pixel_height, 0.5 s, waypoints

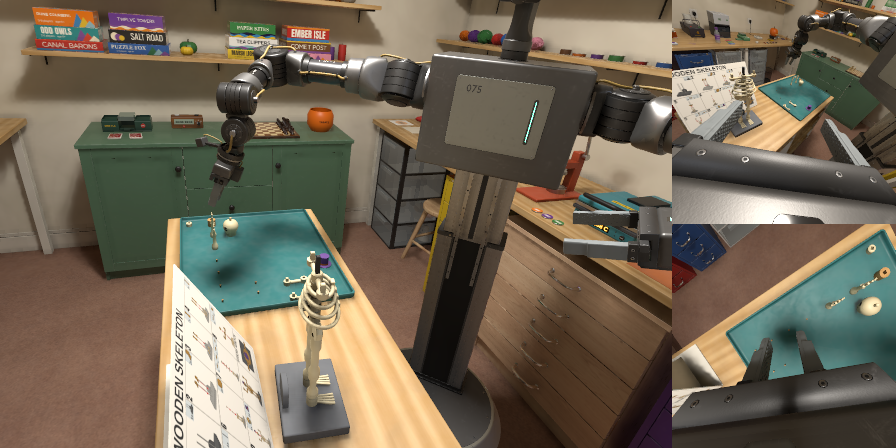R -299 472 1032, -35 94 0, 1 1 100, 35. L 384 259 539, -80 28 54, 56 0 83, 110. Base. Camera 726, 3 45 89, 100 -8 0

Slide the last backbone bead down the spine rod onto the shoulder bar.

R195184221501516509500 L577230467 B500500500
